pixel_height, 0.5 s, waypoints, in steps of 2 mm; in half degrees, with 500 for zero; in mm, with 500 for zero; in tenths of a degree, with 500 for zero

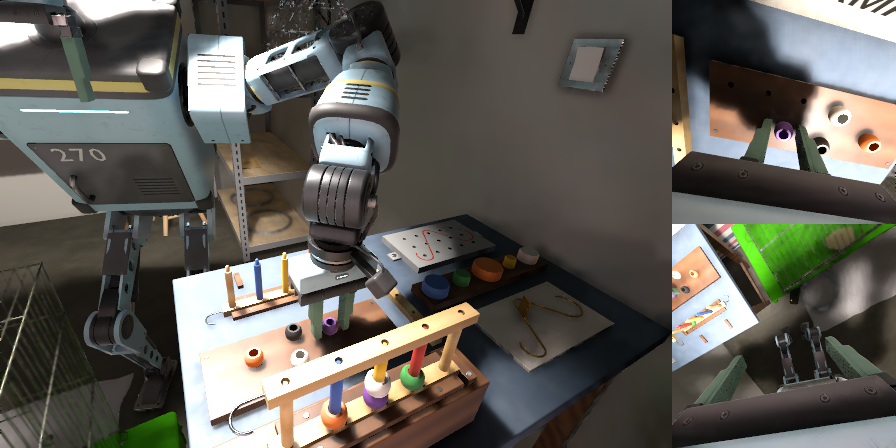R -381 72 442, 0 100 0, -98 0 -18, 110. L 11 366 352, 0 100 0, -90 0 -44, 34. Base. Camera 1153, 3 48 87, 100 -5 0

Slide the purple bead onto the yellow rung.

L329319397499500499488 B500500500
